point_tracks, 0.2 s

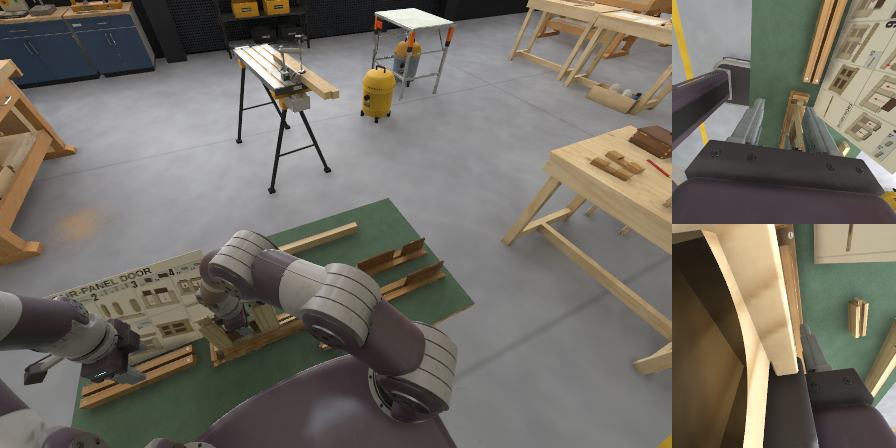R -271 299 806, 7 62 78, -40 -70 60, 44. L -430 300 578, 1 66 75, -40 -69 61, 54. Base. Camera 1699, 0 -66 -75
0: (230.0, 307.1, 0.712)
1: (247.1, 332.3, 0.787)
2: (242.9, 312.6, 0.825)
10: (98.7, 344.2, 0.488)
11: (136.9, 345.5, 0.601)
12: (134.9, 379.9, 0.556)
base: (0.000, 0.000, 0.000)

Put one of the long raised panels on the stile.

0: (226.4, 301.3, 0.687)
1: (244.4, 327.9, 0.761)
2: (240.2, 307.8, 0.800)
10: (98.9, 344.2, 0.488)
11: (136.9, 345.5, 0.601)
12: (135.0, 380.0, 0.556)
